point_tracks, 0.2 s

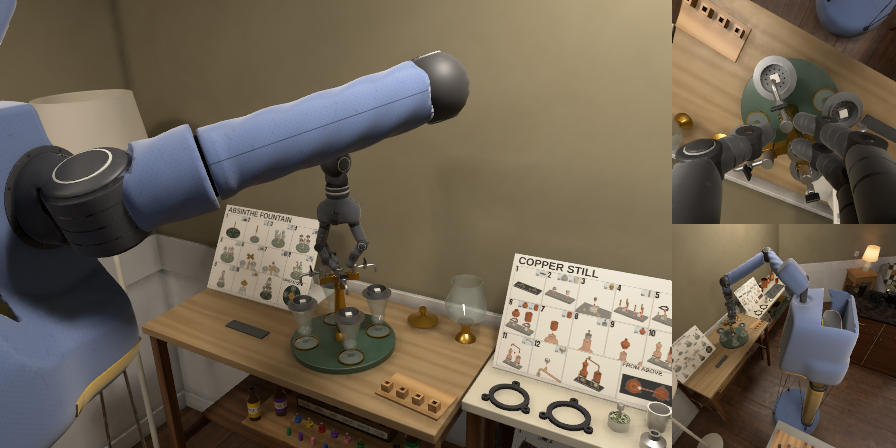R 16 95 1483, 6 94 35, -98 -1 20, 18, tips 0 -21 176, 15 20 178, -15 20 178. Base. Camera 891, -6 -93 -35
0: (338.2, 216.3, 1.441)
1: (348.2, 259.8, 1.479)
2: (333.8, 259.5, 1.486)
3: (0.000, -0.021, 0.176)
4: (0.015, 0.020, 0.178)
5: (-0.015, 0.020, 0.178)
base: (0.000, 0.000, 0.000)

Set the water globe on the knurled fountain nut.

0: (342.1, 214.0, 1.440)
1: (357.1, 257.7, 1.475)
2: (332.8, 257.2, 1.488)
3: (0.000, -0.038, 0.176)
4: (0.015, 0.037, 0.178)
5: (-0.015, 0.037, 0.178)
